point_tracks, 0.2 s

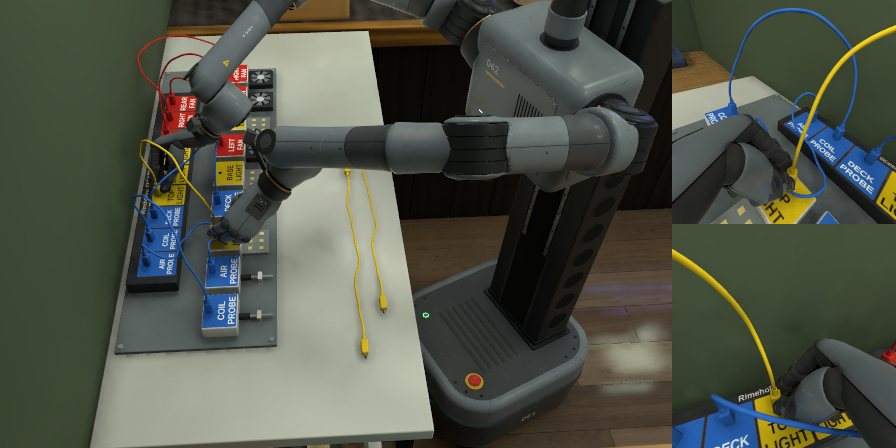R -352 -78 1401, -27 94 22, -84 -34 42, 0, tips 16 41 123, 25 61 128, 6 41 120, -14 43 56. L -220 7 1318, -56 30 78, 35 -76 54, 0, tips 15 -40 123, 25 -60 127, 6 -42 121, -14 -43 56. Base. Camera 1040, 0 -67 -74
0: (173.5, 126.6, 1.375)
1: (164.1, 185.9, 1.397)
2: (156.8, 182.7, 1.405)
3: (0.016, 0.041, 0.123)
4: (0.025, 0.061, 0.128)
5: (0.006, 0.041, 0.120)
6: (-0.014, 0.043, 0.056)
10: (248.0, 207.0, 1.225)
11: (221.1, 222.9, 1.323)
12: (216.5, 231.0, 1.313)
13: (0.015, -0.040, 0.123)
14: (0.025, -0.060, 0.127)
15: (0.006, -0.042, 0.121)
16: (-0.014, -0.043, 0.056)
base: (0.000, 0.000, 0.000)

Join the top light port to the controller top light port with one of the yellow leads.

0: (171.7, 126.6, 1.374)
1: (163.2, 185.9, 1.397)
2: (155.8, 182.8, 1.405)
3: (0.026, 0.088, 0.090)
4: (0.022, 0.021, 0.108)
5: (0.006, 0.026, 0.109)
10: (246.4, 207.7, 1.226)
11: (220.2, 223.7, 1.325)
12: (215.5, 231.8, 1.314)
13: (0.026, -0.089, 0.089)
14: (0.022, -0.021, 0.108)
15: (0.006, -0.027, 0.109)
